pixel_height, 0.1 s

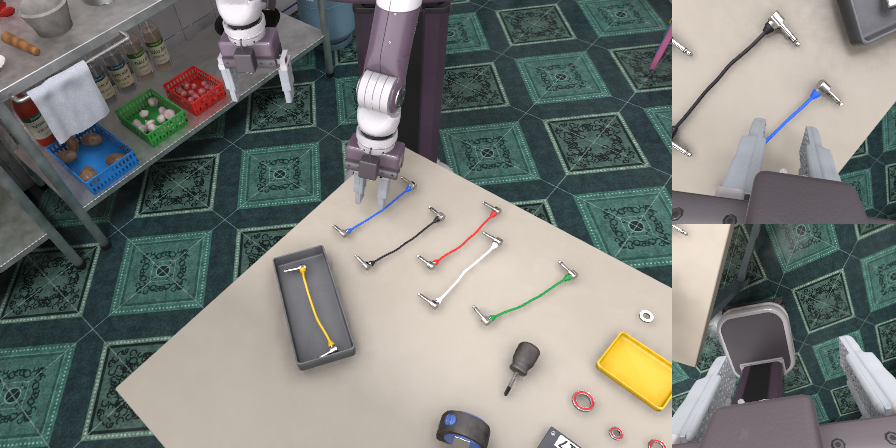R -197 612 790, 0 100 0, -99 0 15, 94. L -5 753 635, -12 98 -16, -94 -6 33, 33. Camera 832, -7 79 61, 100 9 0

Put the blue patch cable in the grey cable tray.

R261092220500500500500 L381189073504517494505
